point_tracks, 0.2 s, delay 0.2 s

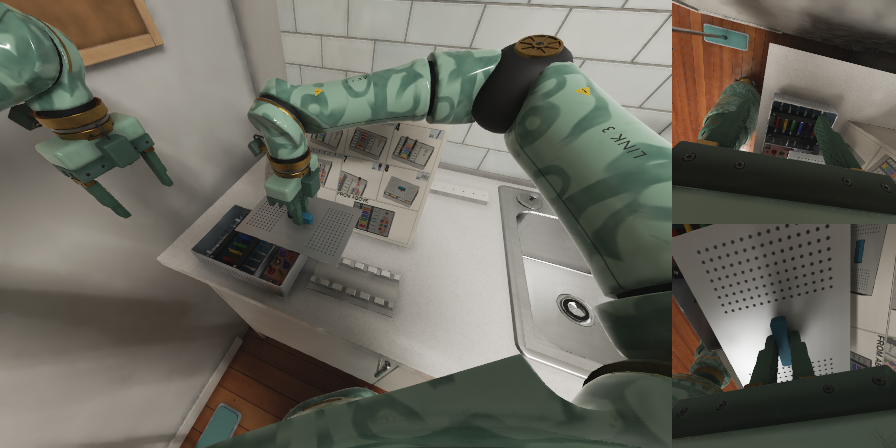R -75 -19 477, 1 65 76, 38 -71 60, 15. L -346 -54 404, -1 65 76, 37 -71 60, 78. Base. Head -13 50. Camera 466, 0 -64 -77
0: (290.9, 167.1, 0.385)
1: (295.8, 220.1, 0.466)
2: (303.7, 208.7, 0.487)
10: (87.7, 128.8, 0.312)
11: (165.8, 177.3, 0.433)
12: (117.0, 211.6, 0.374)
base: (0.000, 0.000, 0.000)
head: (-0.225, 0.874)

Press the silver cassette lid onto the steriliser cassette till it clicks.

0: (254.5, 169.1, 0.428)
1: (266.4, 214.7, 0.514)
2: (271.2, 208.9, 0.526)
10: (87.4, 129.0, 0.312)
11: (165.7, 177.3, 0.433)
12: (116.9, 211.7, 0.374)
head: (-0.223, 0.874)
